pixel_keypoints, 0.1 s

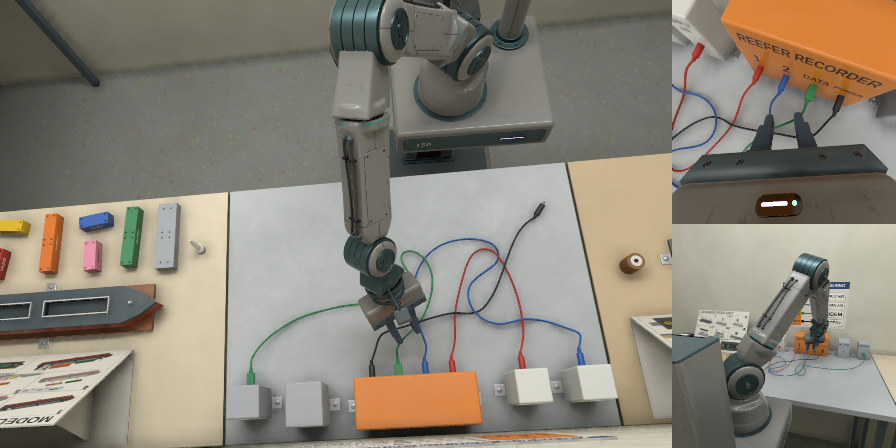R 135 207 1050, 35 71 61, -87 50 -8, 29. Base. Camera 1155, -10 -34 -94

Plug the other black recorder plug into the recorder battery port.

R560588504590631505572655503 B500500500
